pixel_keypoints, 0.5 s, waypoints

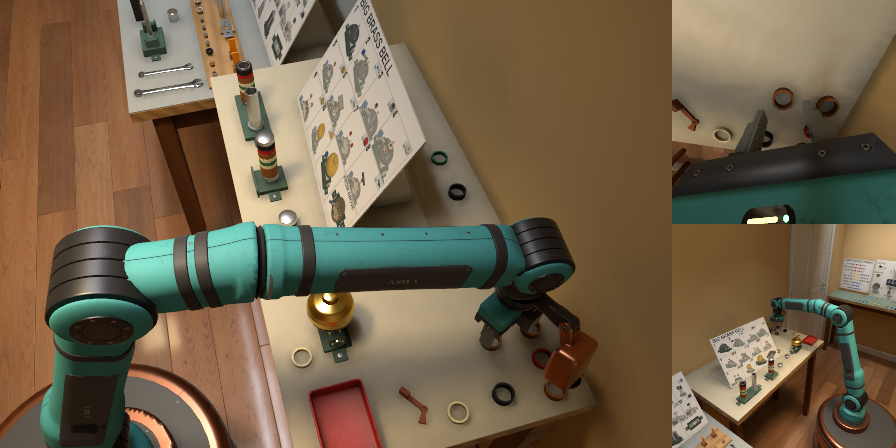R 267 173 991, 0 58 81, 76 -53 38, 50. Camera 959, 0 -58 -81

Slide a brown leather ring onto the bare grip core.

R671616530
